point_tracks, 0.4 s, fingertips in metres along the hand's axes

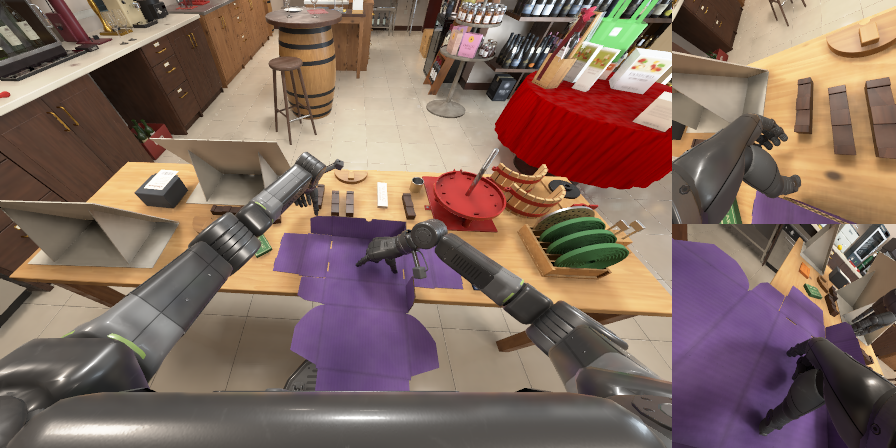R 129 139 722, 0 62 79, -98 -16 12, 73, tips 16 -14 123, 16 106 124, 7 43 74, -10 40 66, -21 39 60. L -88 -62 820, 11 77 63, 49 51 -71, 56, tips 15 -12 124, 21 -82 125, 4 -83 125, -12 -83 122, -28 -85 109. Base. Head 0 52. Camera 1465, 0 -62 -78
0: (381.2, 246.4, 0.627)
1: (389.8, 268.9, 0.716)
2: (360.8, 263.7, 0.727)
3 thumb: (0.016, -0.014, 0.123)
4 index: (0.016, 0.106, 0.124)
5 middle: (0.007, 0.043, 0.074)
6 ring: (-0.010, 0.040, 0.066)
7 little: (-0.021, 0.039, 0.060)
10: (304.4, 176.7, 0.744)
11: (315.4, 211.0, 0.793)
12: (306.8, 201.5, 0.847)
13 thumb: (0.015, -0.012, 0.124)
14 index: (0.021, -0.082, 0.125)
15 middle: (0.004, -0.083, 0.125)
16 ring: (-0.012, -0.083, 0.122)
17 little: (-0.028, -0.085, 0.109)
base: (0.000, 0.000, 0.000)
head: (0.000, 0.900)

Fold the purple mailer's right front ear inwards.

0: (381.1, 248.4, 0.633)
1: (387.4, 270.2, 0.723)
2: (363.2, 265.9, 0.732)
3 thumb: (0.015, -0.008, 0.124)
4 index: (0.016, 0.105, 0.124)
7 little: (-0.021, 0.039, 0.059)
10: (303.3, 188.9, 0.741)
11: (314.3, 222.6, 0.790)
12: (305.8, 212.2, 0.844)
13 thumb: (0.015, -0.011, 0.124)
